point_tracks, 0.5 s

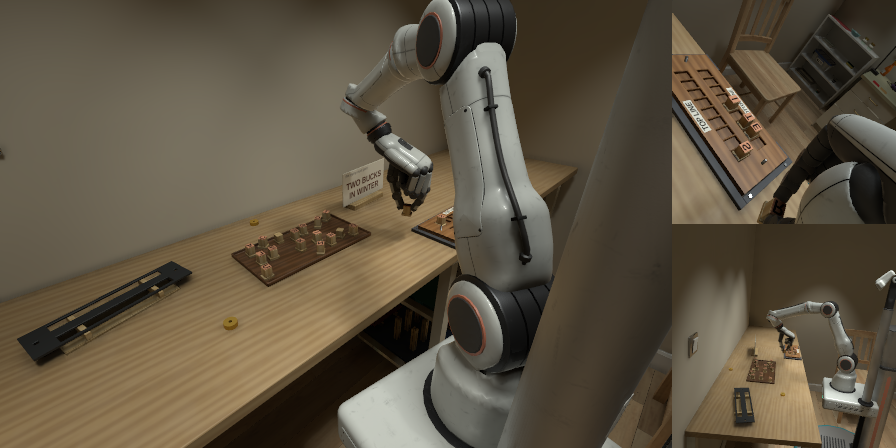R 194 -54 909, 2 89 45, 90 18 -40, 4, tips 22 48 176, 23 83 178, 10 64 89, -14 61 79, -31 59 72. Base. Camera 1264, -2 -89 -46
0: (410.5, 159.7, 0.855)
1: (402.6, 202.4, 0.914)
2: (411.4, 203.8, 0.905)
3: (0.022, 0.048, 0.176)
4: (0.023, 0.083, 0.178)
5: (0.010, 0.064, 0.089)
6: (-0.014, 0.061, 0.079)
7: (-0.031, 0.059, 0.072)
base: (0.000, 0.000, 0.000)

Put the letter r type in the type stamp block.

0: (456.6, 162.3, 0.853)
1: (447.4, 204.9, 0.912)
2: (454.3, 206.8, 0.899)
3: (0.023, 0.062, 0.173)
4: (0.024, 0.070, 0.174)
5: (0.009, 0.064, 0.089)
6: (-0.015, 0.061, 0.079)
